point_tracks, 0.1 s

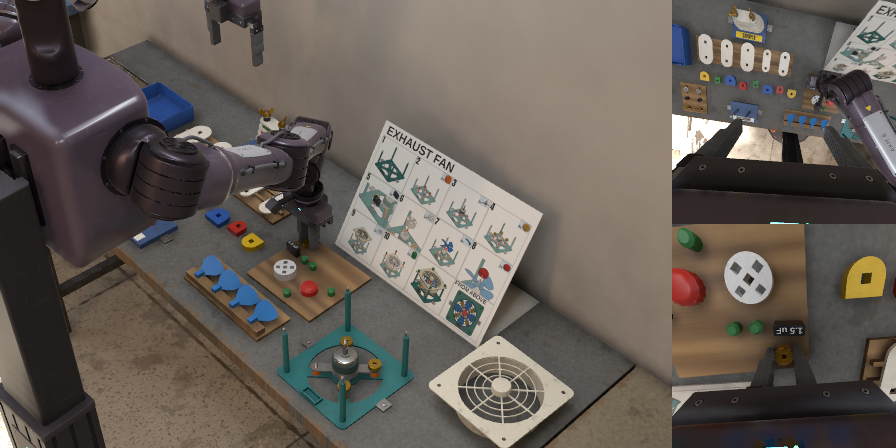R -59 38 2145, 1 76 65, -68 -47 56, 22. L -195 -343 1912, 1 76 65, 73 44 -52, 110. Base. Camera 1452, -1 -76 -65
0: (306.5, 197.7, 2.067)
1: (314.3, 245.0, 2.133)
2: (301.5, 235.6, 2.157)
10: (230.3, -8.8, 1.834)
11: (258.1, 59.1, 1.879)
12: (212.9, 36.0, 1.946)
base: (0.000, 0.000, 0.000)

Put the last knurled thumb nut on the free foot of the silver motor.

0: (306.5, 195.1, 2.061)
1: (312.5, 241.3, 2.131)
2: (303.2, 234.5, 2.148)
10: (230.4, -8.8, 1.835)
11: (258.2, 59.0, 1.879)
12: (213.0, 36.0, 1.947)
